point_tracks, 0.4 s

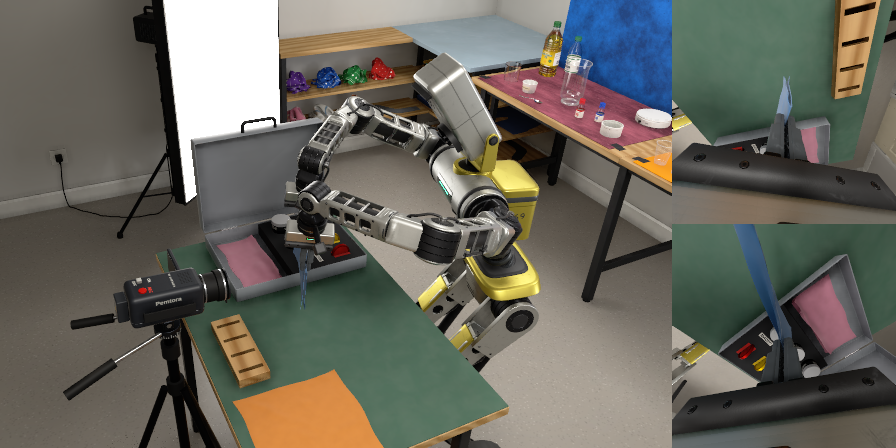R -89 1 1714, -15 75 64, -99 -9 -13, 3. L -74 98 1564, -14 75 65, -99 -9 -10, 3. Base. Camera 1130, 3 -84 -54
0: (307.0, 187.7, 1.637)
1: (305.8, 223.7, 1.716)
2: (297.2, 223.0, 1.713)
10: (310.0, 226.7, 1.486)
11: (299.8, 263.3, 1.563)
12: (309.1, 264.1, 1.565)
base: (0.000, 0.000, 0.000)

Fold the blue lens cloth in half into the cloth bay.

0: (290.4, 178.2, 1.684)
1: (284.2, 214.0, 1.758)
2: (277.1, 213.5, 1.751)
10: (306.8, 214.8, 1.535)
11: (291.2, 251.7, 1.602)
12: (300.9, 252.2, 1.610)
